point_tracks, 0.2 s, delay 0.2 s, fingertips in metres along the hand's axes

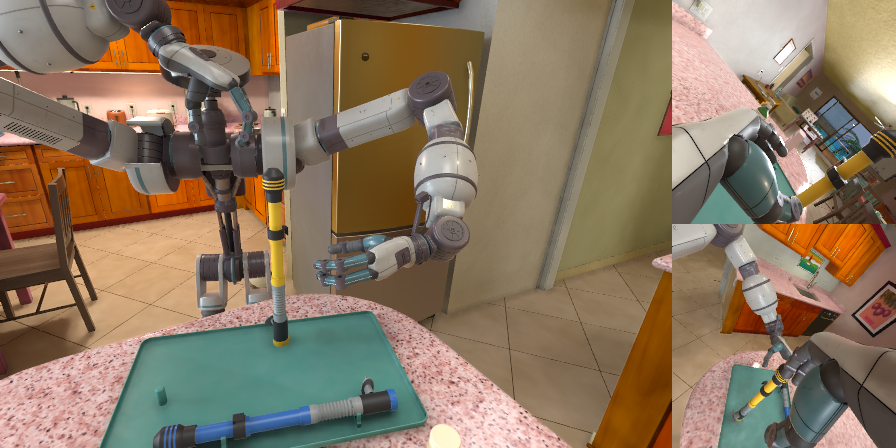R -224 -172 704, 0 93 37, 98 8 -20, 72, tips 22 12 153, 30 104 154, 6 104 154. L -12 70 729, -94 7 32, 27 -37 89, 64, tips 22 -16 153, 30 -100 154, 5 -100 154. Camera 585, 2 -93 -38
0: (213.1, 69.3, 0.660)
1: (199.8, 135.0, 0.713)
2: (242.5, 136.4, 0.695)
3 thumb: (0.022, 0.012, 0.153)
4 index: (0.030, 0.104, 0.154)
5 middle: (0.006, 0.104, 0.154)
10: (387.8, 255.2, 0.690)
11: (334.9, 248.8, 0.766)
12: (323.0, 267.4, 0.691)
13 thumb: (0.022, -0.016, 0.153)
14 index: (0.030, -0.100, 0.154)
15 middle: (0.005, -0.100, 0.154)

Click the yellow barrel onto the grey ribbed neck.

0: (211.8, 69.1, 0.660)
1: (198.5, 134.9, 0.713)
2: (241.3, 136.3, 0.695)
5 middle: (0.006, 0.105, 0.154)
10: (386.5, 254.9, 0.690)
11: (333.8, 248.5, 0.766)
12: (321.7, 267.2, 0.691)
14 index: (0.029, -0.100, 0.154)
